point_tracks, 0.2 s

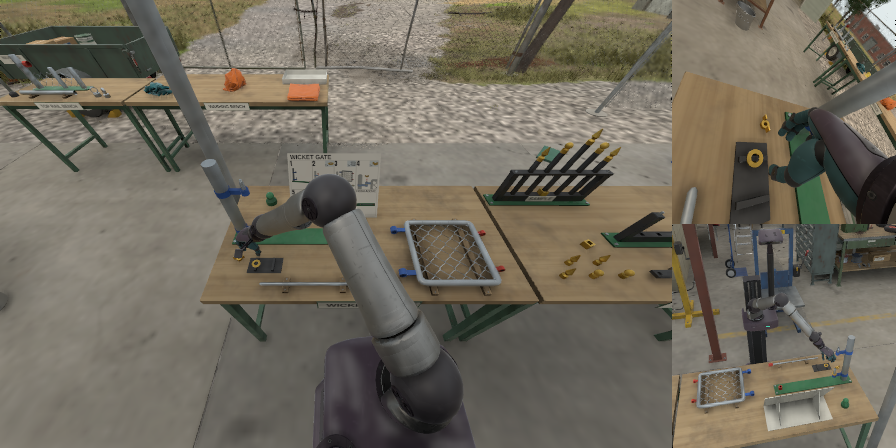R -330 103 875, -2 62 78, -88 -38 29, 48, tips 15 16 124, 24 78 125, 6 78 125, -10 40 66, -21 39 60. Base. Head 0 50. Camera 1611, 0 -64 -77
0: (241.1, 231.0, 0.781)
1: (257.4, 252.9, 0.866)
2: (244.1, 245.7, 0.885)
3: (0.015, 0.016, 0.124)
4: (0.024, 0.078, 0.125)
5: (0.006, 0.078, 0.125)
6: (-0.010, 0.040, 0.066)
7: (-0.021, 0.039, 0.060)
base: (0.000, 0.000, 0.000)
head: (-0.001, 0.873)

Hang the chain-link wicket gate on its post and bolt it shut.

0: (242.5, 238.6, 0.795)
1: (258.9, 259.3, 0.879)
2: (244.9, 253.2, 0.896)
4: (0.024, 0.079, 0.125)
head: (0.001, 0.874)
